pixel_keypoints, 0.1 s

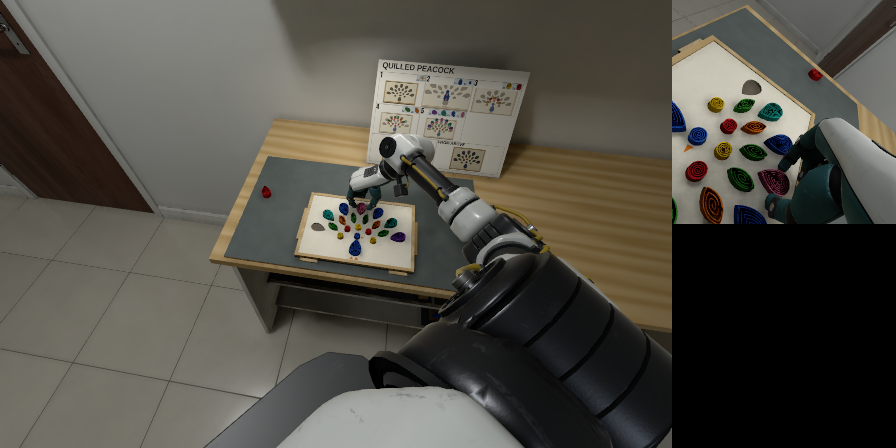R 71 -52 875, -1 60 80, -98 -16 11, 16, tips 15 25 124, 16 68 125, 7 44 69, -10 41 61, -21 40 55. Base. Head -40 52. Camera 700, 1 -60 -80

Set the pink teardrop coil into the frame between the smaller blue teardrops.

R528422495532471495516467496t500500500i500501500m500500500r500500500l500500500 B500500500
